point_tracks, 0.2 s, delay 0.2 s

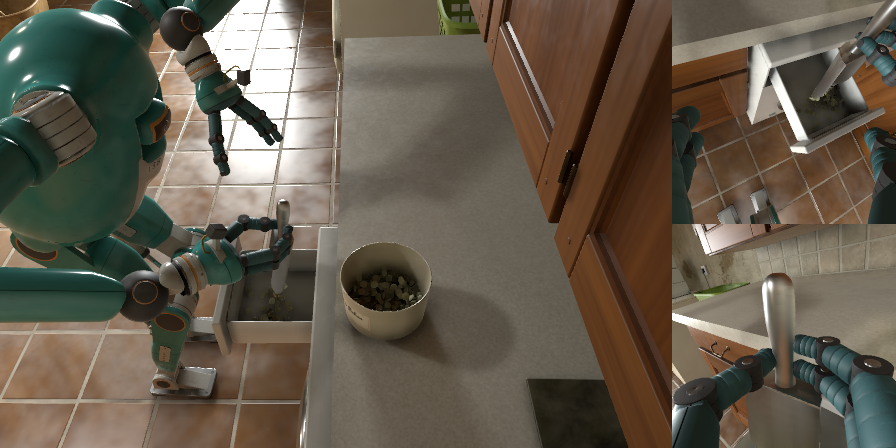R -92 11 879, 77 -39 50, 62 63 -47, 10, tips 0 -13 145, 12 13 146, -12 13 146. L -158 -133 982, 45 85 26, -48 48 -74, 126, tips 0 75 145, 12 -74 147, -12 -74 147. Camera 677, -5 -71 -70
0: (213.1, 260.8, 0.819)
1: (273.2, 223.8, 0.886)
2: (283.6, 235.3, 0.872)
3: (0.000, -0.013, 0.145)
4: (0.012, 0.013, 0.146)
5: (-0.012, 0.013, 0.146)
10: (214.8, 89.5, 0.951)
11: (223.0, 165.9, 0.928)
12: (271.2, 135.7, 1.036)
13: (0.000, 0.075, 0.145)
14: (0.012, -0.074, 0.147)
15: (-0.012, -0.074, 0.147)

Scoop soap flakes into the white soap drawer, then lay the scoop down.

0: (213.1, 266.0, 0.820)
1: (269.8, 224.6, 0.887)
2: (277.8, 231.1, 0.877)
3: (0.000, 0.016, 0.128)
4: (0.012, -0.012, 0.133)
5: (-0.012, -0.012, 0.133)
